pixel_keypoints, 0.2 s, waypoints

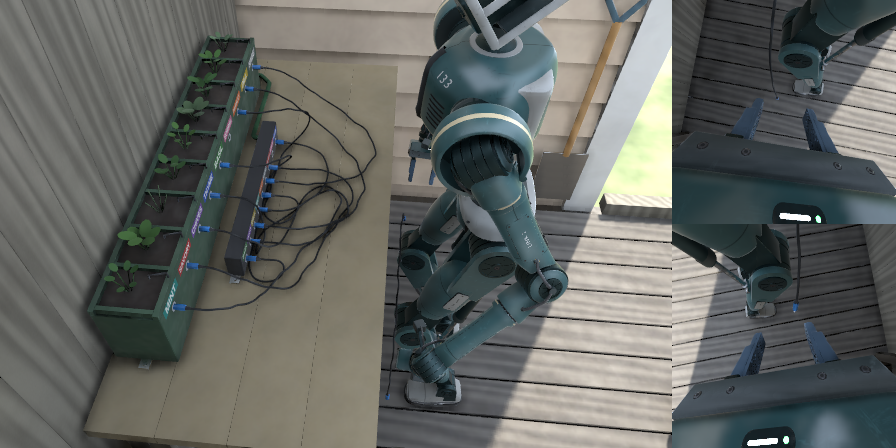R 274 -144 1883, -15 93 35, -99 -15 -2, 56. L 195 341 1472, -4 17 99, 99 16 1, 56. Base. Camera 1961, -1 -65 -76

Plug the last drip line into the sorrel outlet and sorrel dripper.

R588391504592447504569441504 L582702521588700520558693519 B500500500
